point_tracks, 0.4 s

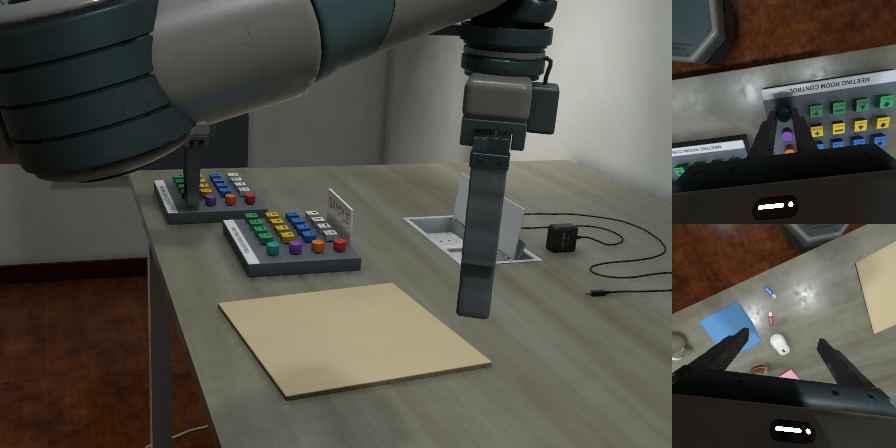R 120 39 719, -5 95 31, 21 -29 93, 128. L -287 -53 1708, -5 95 31, -30 -31 90, 28. Base. Camera 534, 5 -95 -31
0: (494.3, 128.0, 0.682)
1: (472.7, 302.4, 0.650)
2: (483.1, 241.6, 0.788)
10: (190.6, 137.3, 1.671)
11: (188.8, 193.1, 1.730)
12: (192.4, 199.9, 1.687)
base: (0.000, 0.000, 0.000)

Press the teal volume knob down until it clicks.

0: (494.0, 127.8, 0.682)
1: (472.5, 302.3, 0.650)
2: (483.0, 241.4, 0.788)
10: (190.2, 126.5, 1.664)
11: (188.5, 182.9, 1.723)
12: (192.2, 189.5, 1.680)
